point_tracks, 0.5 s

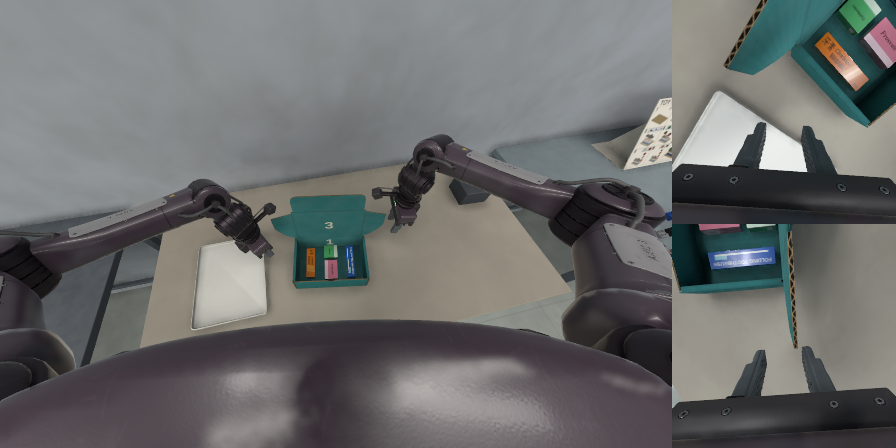R 187 -2 733, -7 52 85, -5 -85 52, 40. L -225 79 714, 8 42 90, 68 64 -36, 40. Base. Camera 790, 0 -52 -85
0: (404.3, 199.9, 0.631)
1: (393.7, 230.3, 0.717)
2: (390.4, 214.7, 0.749)
10: (248.3, 233.2, 0.606)
11: (269.8, 254.1, 0.703)
12: (259.2, 241.4, 0.725)
base: (0.000, 0.000, 0.000)

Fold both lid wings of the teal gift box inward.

0: (404.4, 199.7, 0.632)
1: (393.9, 230.1, 0.718)
2: (390.5, 214.5, 0.750)
10: (247.2, 207.0, 0.623)
11: (261.9, 236.2, 0.710)
12: (262.8, 220.3, 0.741)
